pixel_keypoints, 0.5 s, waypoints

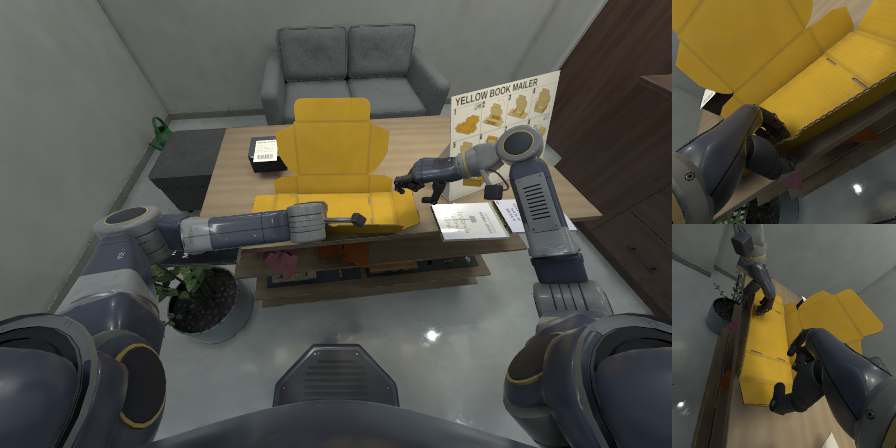R 199 -68 590, -17 50 85, -94 -35 2, 30, tips 16 16 107, 16 78 108, 6 44 74, -10 40 66, -21 39 59. L -41 17 645, 1 55 83, 4 83 -55, 31, tips 15 -23 124, 21 -70 126, 4 -70 125, -13 -71 122, -28 -72 109. Base. Head 0 54. Camera 552, 0 -58 -81

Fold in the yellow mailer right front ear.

R609455406577498431560476416t500500500i500500500m500500500r500500500l500500500 L483473517485523514485504508t500500500i500504499m499497502r500500500l500500500 B500500500
